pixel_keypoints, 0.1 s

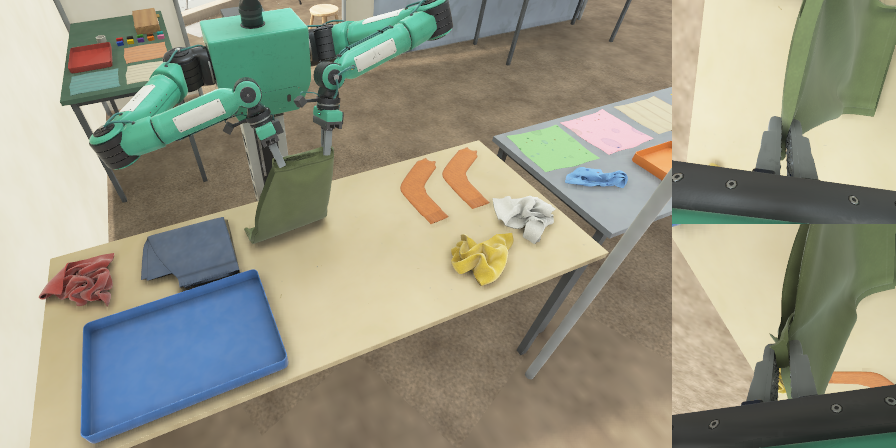R -159 -179 1172, 35 80 49, -25 -43 87, 11. L -30 -218 1206, -6 91 41, -39 -39 83, 7. Base. Camera 1870, -2 -70 -72

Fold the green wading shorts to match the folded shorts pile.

R425342498444401501442398494 L490321499486381502491386495 B500500500
